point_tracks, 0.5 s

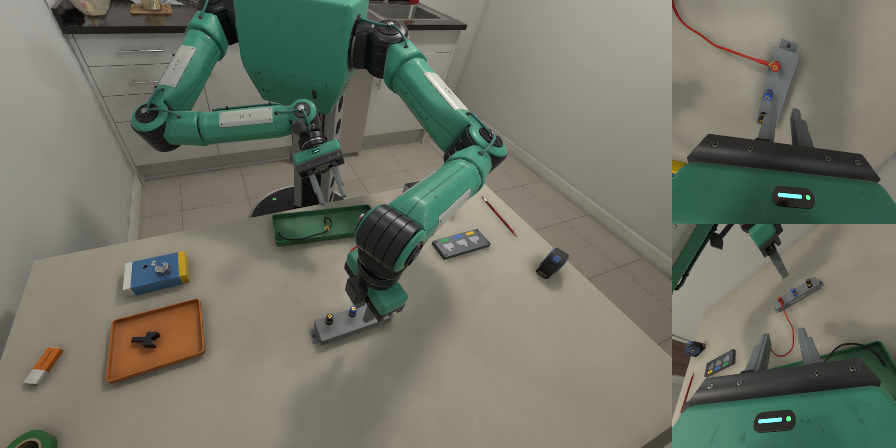R -9 -64 697, 32 93 -20, -94 34 4, 40. L 53 159 562, -9 68 73, 47 68 -57, 21. Camera 608, 9 -69 -72
0: (314.9, 149.6, 0.721)
1: (343.2, 190.8, 0.696)
2: (318.7, 199.6, 0.698)
10: (375.9, 272.4, 0.474)
11: (369.6, 317.5, 0.551)
12: (358.1, 299.2, 0.574)

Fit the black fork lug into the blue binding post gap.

0: (320.2, 154.2, 0.794)
1: (336.8, 198.2, 0.793)
2: (314.2, 200.4, 0.782)
10: (376.0, 272.5, 0.474)
11: (369.6, 317.6, 0.551)
12: (358.2, 299.3, 0.574)
